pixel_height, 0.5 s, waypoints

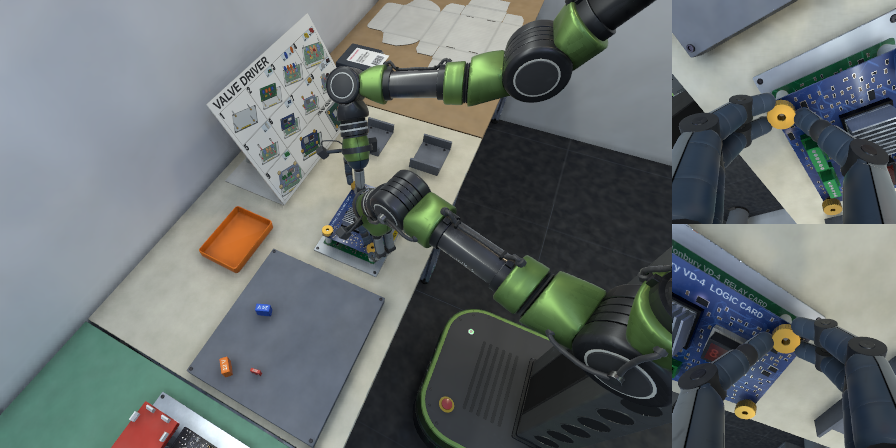R 15 716 632, 0 100 0, -18 0 98, 16, tips 0 -17 145, 12 15 147, -12 16 146. L 43 716 455, 0 100 -1, -53 1 85, 16, tips 0 17 146, 12 -16 147, -12 -17 147. Base. Camera 766, -4 81 58, 100 5 0

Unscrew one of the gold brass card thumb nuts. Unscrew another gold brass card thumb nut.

R355181057500615500509t500496500i500506500m500504500 L372243058500627500508t500504499i500495500m500495500 B500500500
